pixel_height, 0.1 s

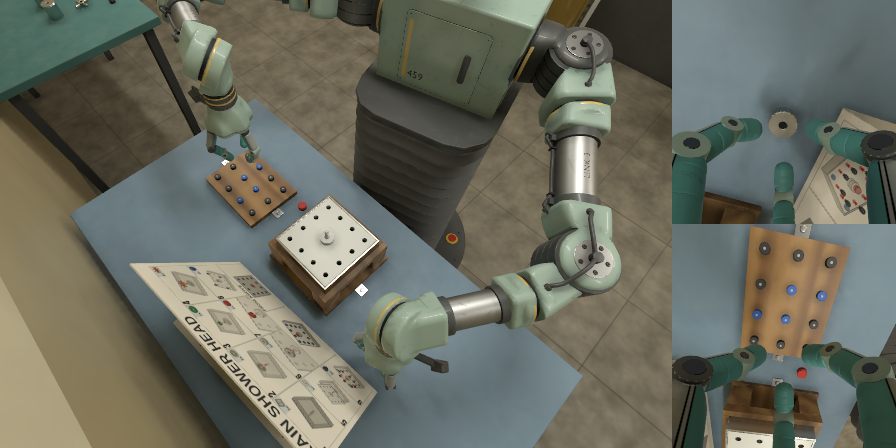R -218 647 537, 0 100 0, 91 0 40, 35, tips 0 -26 147, 22 13 147, -22 12 147. L 84 768 123, 0 100 0, 9 0 -100, 43, tips 0 29 147, 25 -15 147, -25 -15 147. Base. Camera 818, -1 88 48, 100 1 0

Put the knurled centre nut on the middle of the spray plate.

R240151171500500500501t500500500i500501500m500500500 L382354047500500500501i501500500m499499500 B500500500
